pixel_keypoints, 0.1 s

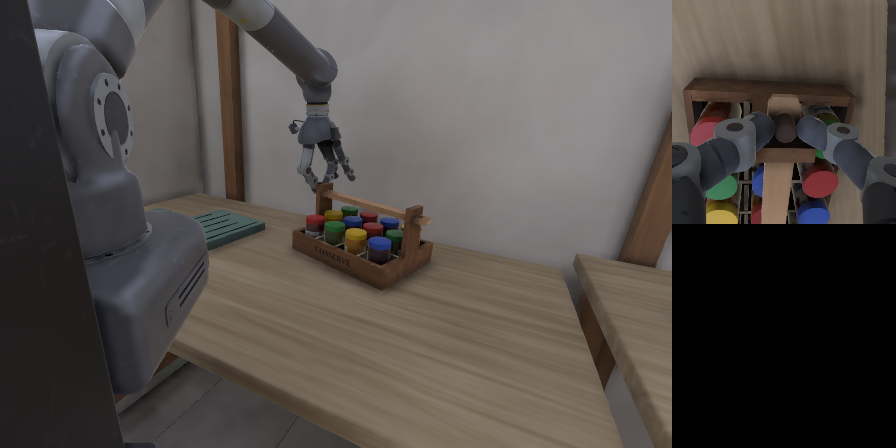R -45 -117 919, 1 91 41, 66 -31 69, 16, tips 0 -20 175, 30 98 176, 0 20 178, -30 104 173. Base. Camera 364, 5 -94 -33

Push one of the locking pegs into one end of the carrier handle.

R482359493478429489489423498t500491501i500519488m500504500r500509494 B500500500
